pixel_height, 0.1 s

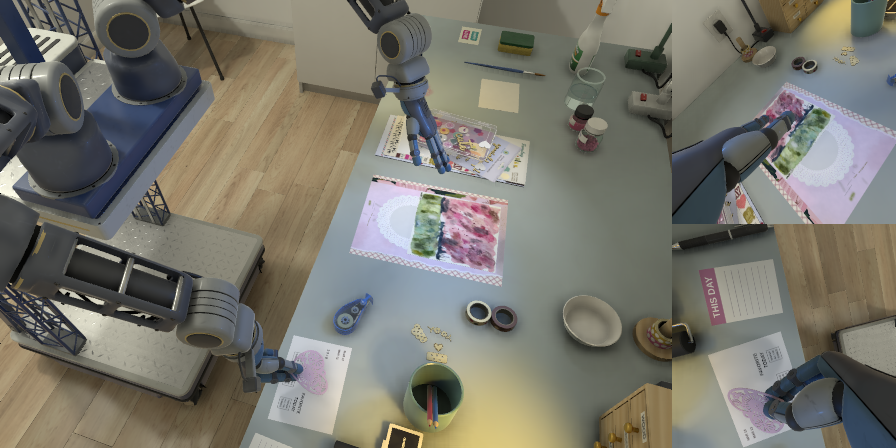R -74 755 292, 81 58 10, -57 82 -7, 0, tips 13 33 105, 20 42 105, 6 43 105, -9 35 50. L 128 674 706, -38 92 -7, -84 -31 45, 41, tips 57 -74 72, 29 -122 79, 4 -132 82, -19 -122 82. Camera 817, -1 79 61, 100 1 0

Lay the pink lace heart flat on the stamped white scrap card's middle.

R293371054500500501500t501506498i499498499m500497499r500500500 L402151143500500500499t500500500i500499500m500501500r500498497
